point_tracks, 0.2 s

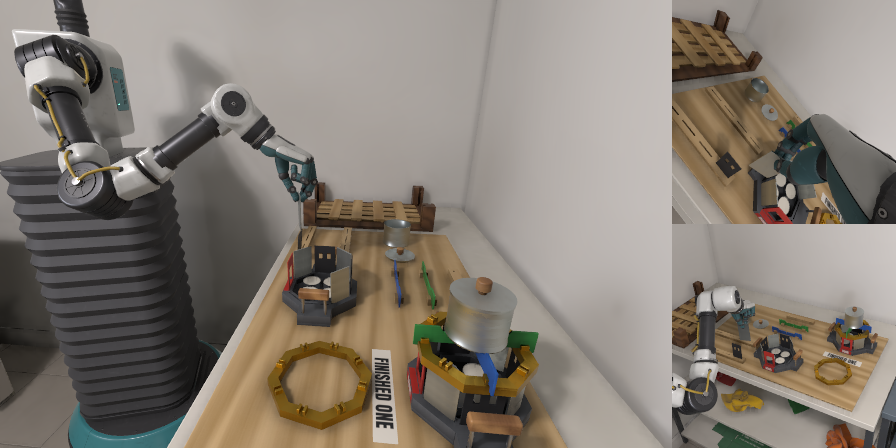R -82 -63 736, 9 94 34, 97 -16 20, 0, tips 15 42 124, 22 54 125, 7 53 126, -10 42 56, -22 42 51. Base. Camera 391, 1 -94 -35
0: (290.4, 138.4, 0.695)
1: (293.2, 194.8, 0.734)
2: (302.2, 193.5, 0.738)
3: (0.015, 0.042, 0.124)
4: (0.022, 0.054, 0.125)
5: (0.007, 0.053, 0.126)
6: (-0.010, 0.042, 0.056)
7: (-0.022, 0.042, 0.051)
base: (0.000, 0.000, 0.000)

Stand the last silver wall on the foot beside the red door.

0: (286.7, 141.6, 0.642)
1: (290.4, 202.3, 0.681)
2: (299.8, 200.3, 0.688)
3: (0.017, 0.062, 0.116)
4: (0.021, 0.045, 0.121)
5: (0.005, 0.042, 0.120)
6: (-0.011, 0.042, 0.056)
